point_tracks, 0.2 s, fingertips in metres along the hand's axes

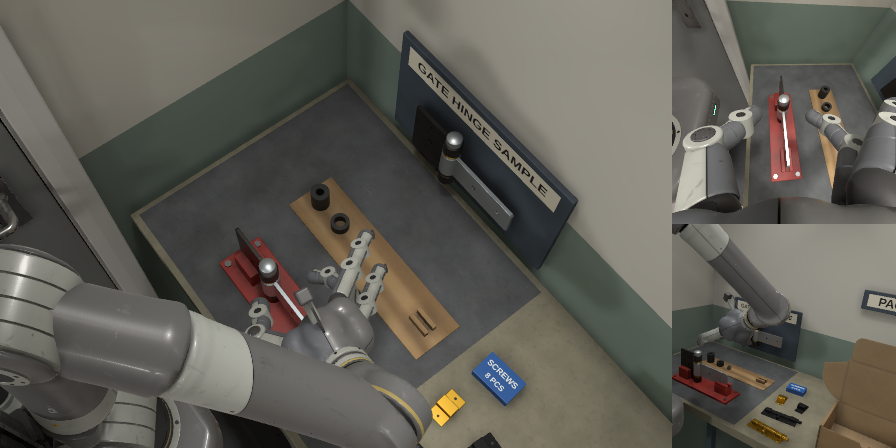R -61 95 1088, -40 -41 82, 86 -46 19, 59, tips 0 -43 176, 30 124 158, 0 40 178, -30 125 157. Camera 1227, -1 -44 -90
0: (324.5, 340.8, 0.989)
1: (263.5, 307.8, 1.080)
2: (315.3, 279.3, 1.095)
3 thumb: (0.000, -0.043, 0.176)
4 index: (0.030, 0.124, 0.158)
5 middle: (0.000, 0.040, 0.178)
6 ring: (-0.030, 0.125, 0.157)

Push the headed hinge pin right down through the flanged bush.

done
